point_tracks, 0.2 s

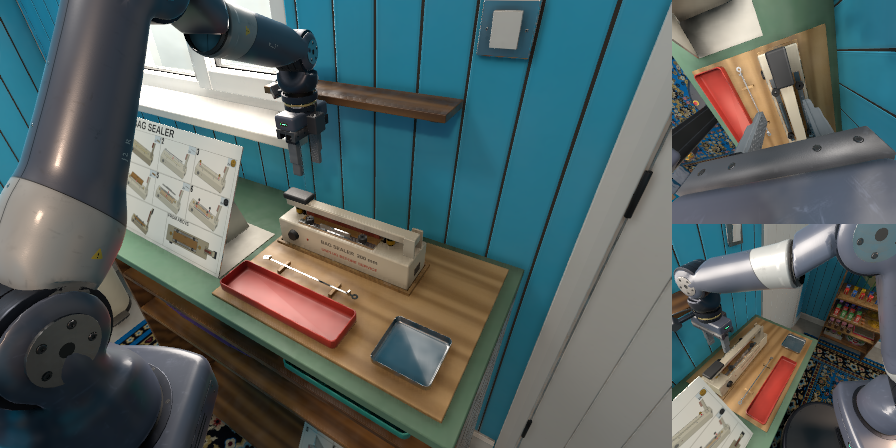R -61 -130 818, 6 81 59, 56 -52 65, 54. Base. Camera 600, -6 -81 -59
0: (300.2, 106.9, 0.748)
1: (295.8, 169.6, 0.794)
2: (316.9, 155.2, 0.842)
base: (0.000, 0.000, 0.000)

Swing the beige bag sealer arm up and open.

0: (294.2, 115.4, 0.769)
1: (290.3, 176.1, 0.815)
2: (311.2, 161.6, 0.864)
